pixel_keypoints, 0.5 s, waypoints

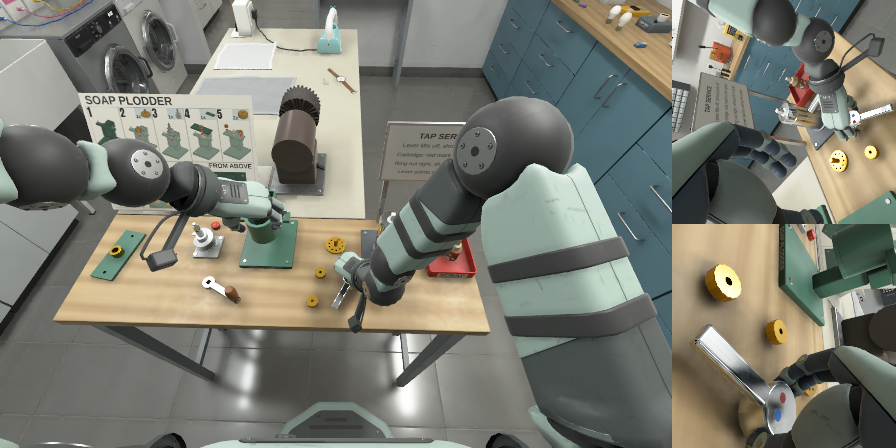R 38 125 690, 20 39 90, -71 -57 41, 37, tips 12 14 104, 20 64 105, 5 63 105, -9 34 52. L -128 1 481, -7 35 94, -97 19 -14, 40, tips 13 -13 105, 20 -65 105, 5 -66 105, -8 -33 55. Base. Head 0 53. Camera 645, 0 -60 -80

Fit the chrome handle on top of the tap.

R507533410524567430508551421t502522495i499489498m500490497r500501497 L404450500401505499441494501t500501500m500500500r500500500 B500500500
